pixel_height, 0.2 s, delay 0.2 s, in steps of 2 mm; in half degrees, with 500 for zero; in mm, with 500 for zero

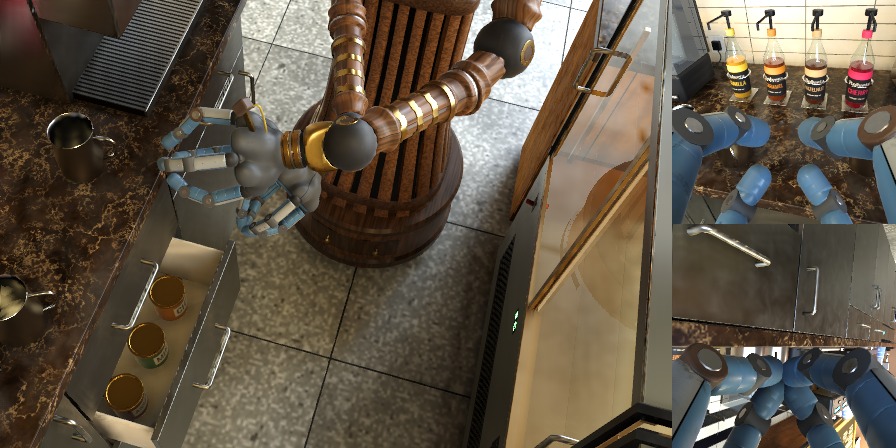R -98 1321 733, -72 39 -58, 29 -59 -76, 5, tips 0 -14 176, 11 -1 176, 0 11 176, -11 -1 176. L -194 993 666, -97 24 2, -15 -64 75, 38, tips 0 29 179, 29 0 178, 0 -29 178, -29 0 179. Camera 2325, 5 87 49, 100 -6 0

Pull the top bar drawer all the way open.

R246226501500500500509t500497503i506501503m500506503r494501503 L175162664500500500501t500500500i500500500m500500500r500500500
